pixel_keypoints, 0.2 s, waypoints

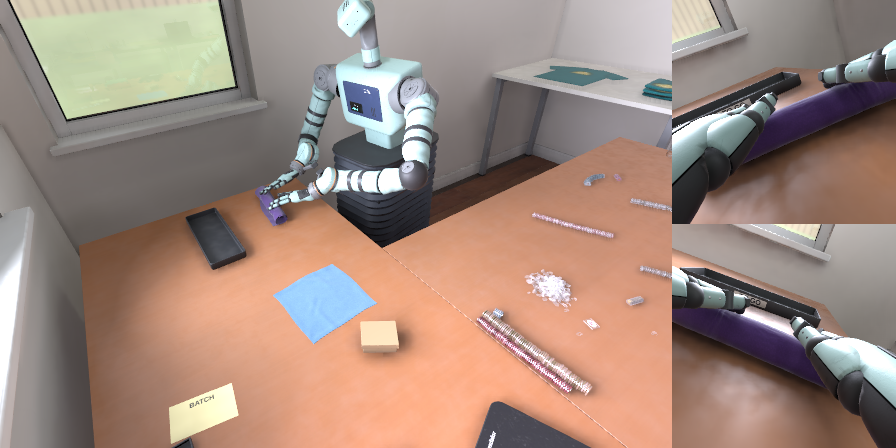R -193 -99 1402, 0 100 6, -92 3 -39, 26, tips 47 87 62, 23 120 82, 6 132 82. L -164 -59 1346, -37 53 76, 87 -10 49, 25, tips 46 -87 62, 22 -120 81, 5 -131 83. Base. Camera 714, -5 -82 -57

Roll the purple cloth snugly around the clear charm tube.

R443418498448465496439465499t500500501i500499500m498496504 L458450498453479496444479499t500501501i500500500m499502503 B500500500
